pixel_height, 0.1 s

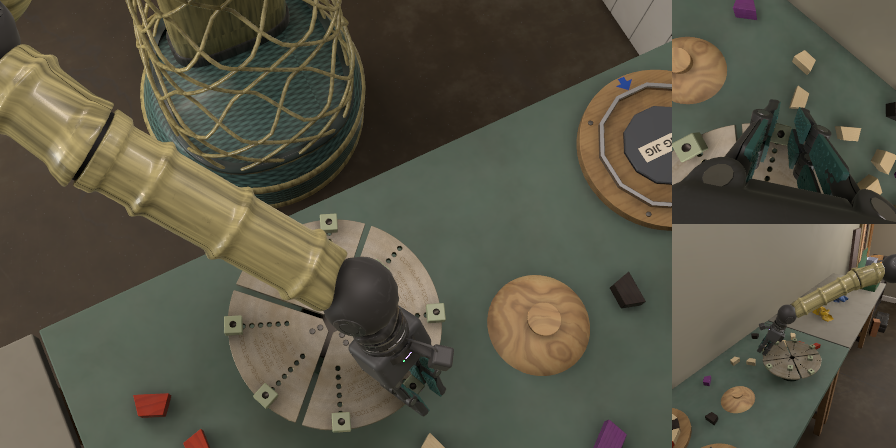R 108 1154 164, 35 89 -31, -66 0 -75, 22. Camera 1290, 0 95 32, 100 0 0

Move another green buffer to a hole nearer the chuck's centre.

R416383152500500500478
